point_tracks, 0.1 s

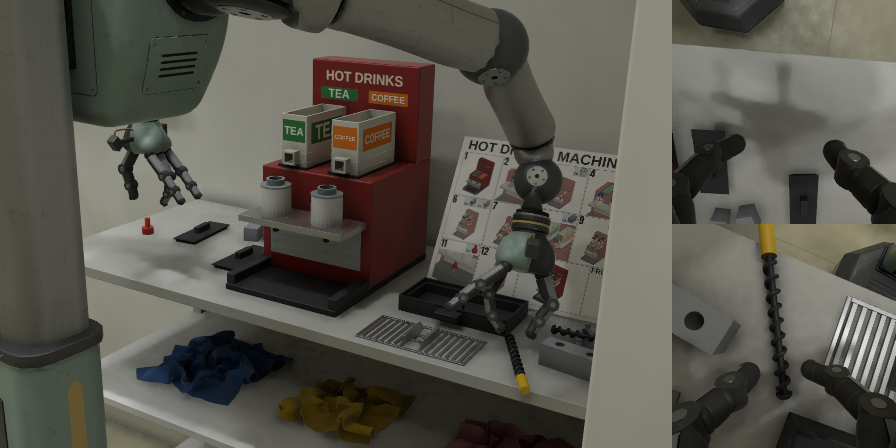R 281 159 1281, -18 98 -10, -98 -18 7, 32, tips 0 -28 146, 23 102 129, 0 21 146, -23 102 129. L -361 -56 1570, -1 96 29, -85 -16 50, 61, tips 0 41 145, 23 -102 129, 0 -38 146, -23 -103 129. Base. Camera 576, 2 -95 -30
0: (525.6, 248.9, 1.292)
1: (529.6, 326.8, 1.279)
2: (496.9, 320.6, 1.282)
3: (0.000, -0.028, 0.146)
4: (0.023, 0.102, 0.129)
5: (0.000, 0.021, 0.146)
6: (-0.023, 0.102, 0.129)
10: (144.3, 132.4, 1.535)
11: (132.5, 190.9, 1.590)
12: (163.6, 196.9, 1.550)
13: (0.000, 0.041, 0.145)
14: (0.023, -0.102, 0.129)
15: (0.000, -0.038, 0.146)
16: (-0.023, -0.103, 0.129)
base: (0.000, 0.000, 0.000)

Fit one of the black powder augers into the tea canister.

0: (527.5, 243.5, 1.259)
1: (528.9, 322.2, 1.260)
2: (500.6, 317.4, 1.263)
3: (0.000, -0.025, 0.145)
4: (0.023, 0.103, 0.129)
5: (0.000, 0.022, 0.146)
6: (-0.023, 0.103, 0.129)
10: (144.0, 132.1, 1.533)
11: (132.3, 190.6, 1.589)
12: (163.5, 196.7, 1.548)
13: (0.000, 0.040, 0.145)
